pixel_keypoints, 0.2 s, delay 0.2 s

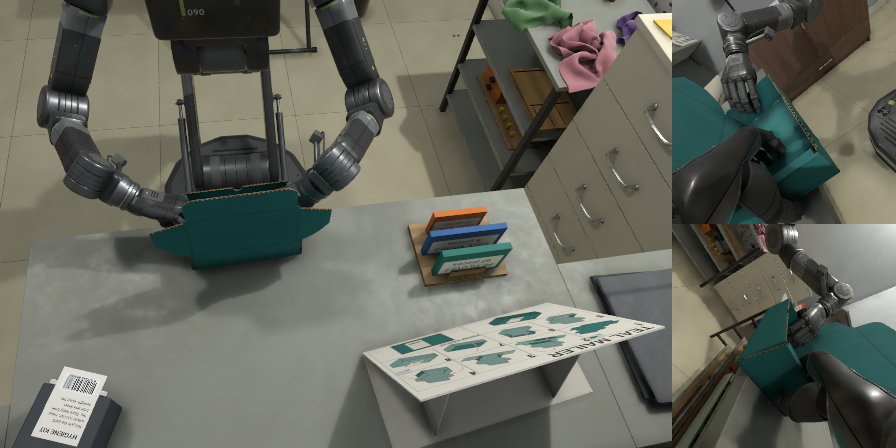R -315 29 1084, 24 80 55, 97 -26 -5, 9, tips 16 46 123, 21 68 125, 4 71 125, -12 72 121, -28 77 109. L -121 -5 1139, -9 53 84, 98 -12 18, 68, tips 15 -6 124, 20 -90 125, 4 -88 124, -13 -83 122, -27 -84 109. Base. Camera 1800, 9 -51 -86

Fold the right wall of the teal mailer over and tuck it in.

R334447527346529503356526504t499505499i500500500m500499500r499499500l500500500 L443453510463495508428502512t500501500i501501501m500502501r500500500l500500500 B500500500
